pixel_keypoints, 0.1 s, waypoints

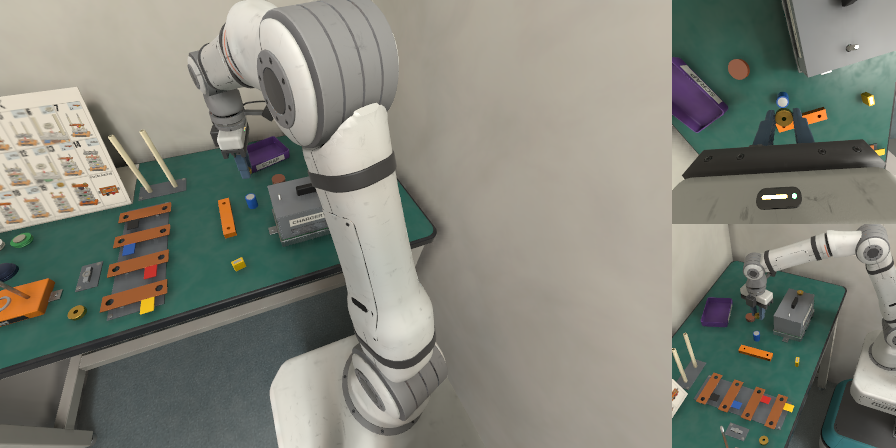R -221 -135 663, 0 64 77, 13 76 -63, 25. Camera 555, 0 -64 -77

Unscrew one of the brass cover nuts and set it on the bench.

R387355568404414545399421571
